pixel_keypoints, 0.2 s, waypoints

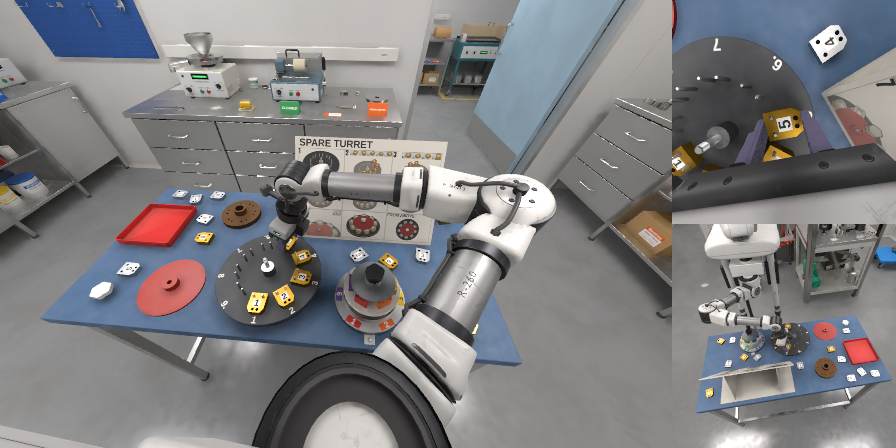R -133 49 627, -22 60 77, 42 -65 63, 46. Base. Head 8 46. Camera 551, 0 -69 -72

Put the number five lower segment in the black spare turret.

R454486507446537511457517501 B500500500
